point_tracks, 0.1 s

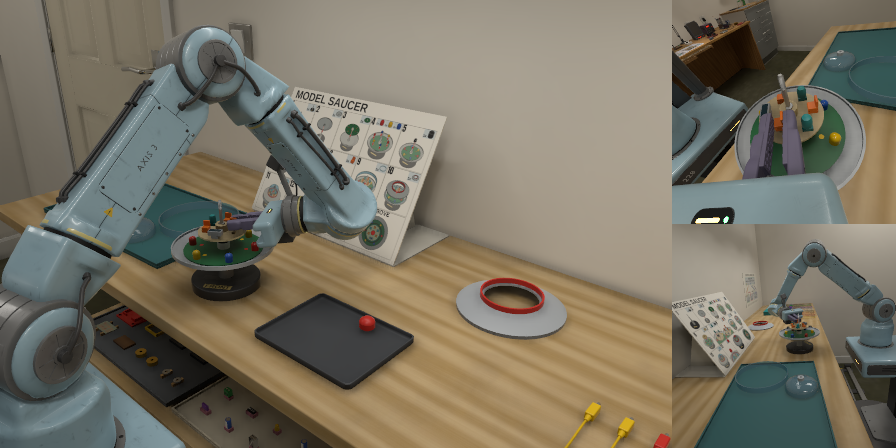R -168 -5 1048, -97 9 22, 17 -41 90, 11. Base. Camera 552, 0 -91 -41
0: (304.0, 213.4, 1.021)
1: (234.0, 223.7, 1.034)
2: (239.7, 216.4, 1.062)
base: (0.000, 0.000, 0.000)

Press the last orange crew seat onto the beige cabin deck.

0: (304.4, 214.5, 1.019)
1: (235.5, 223.1, 1.038)
2: (239.3, 218.5, 1.056)
